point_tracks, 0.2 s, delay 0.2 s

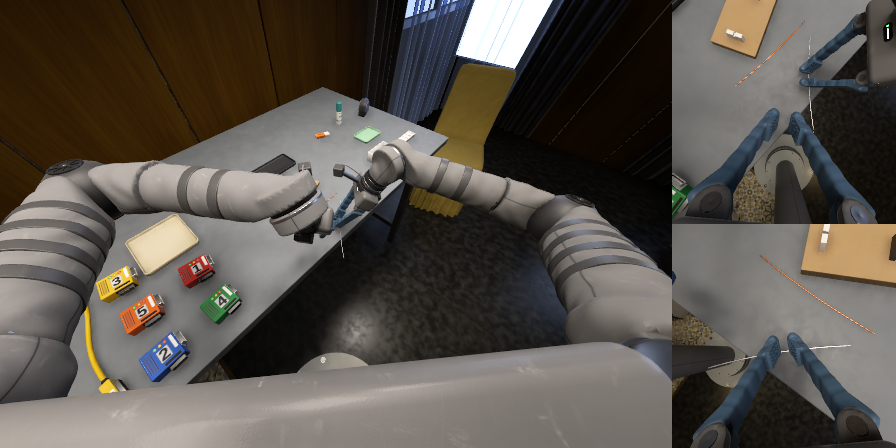R 6 -12 686, -50 53 68, -2 -80 60, 12. L -50 16 561, 4 18 98, 99 13 -7, 16. Camera 1418, 0 -60 -80
0: (359.8, 195.0, 0.603)
1: (337.2, 223.1, 0.676)
2: (337.0, 215.0, 0.695)
10: (307.3, 219.8, 0.443)
11: (322.2, 230.2, 0.560)
12: (308.2, 228.3, 0.562)

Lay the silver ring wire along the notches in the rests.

0: (360.1, 193.6, 0.610)
1: (338.4, 223.3, 0.678)
2: (337.0, 215.2, 0.697)
10: (351.8, 234.6, 0.494)
11: (350.2, 238.2, 0.614)
12: (337.5, 240.2, 0.609)
